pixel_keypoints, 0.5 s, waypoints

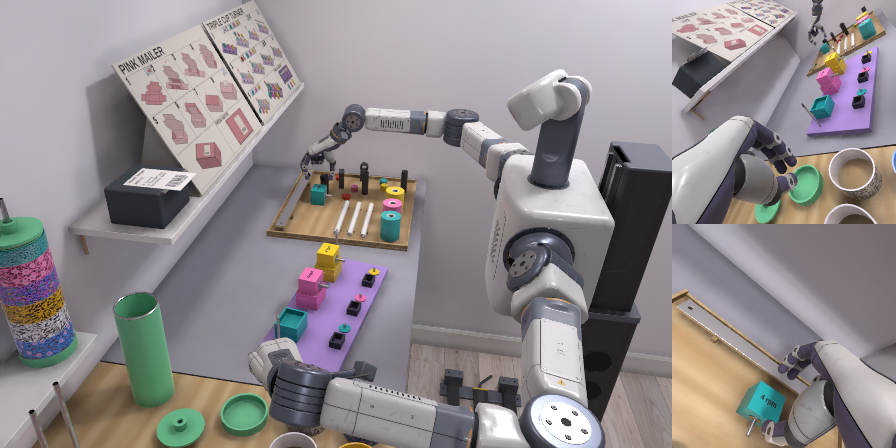R -54 -156 1775, -2 87 50, -99 -9 12, 60, tips 15 9 124, 24 84 125, 6 84 125, -10 40 66, -22 39 60. L -88 264 918, -13 65 75, 31 74 -60, 5, tips 15 -37 124, 24 -57 125, 6 -56 126, -10 -40 66, -22 -39 60. Base. Camera 861, 1 -87 -50

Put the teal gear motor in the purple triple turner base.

R482378507492431507471429507t500502500i500499500m500500500r500500500l500500499 L451684500t500500500i500500500m500500500r500501500l500500500 B500500501
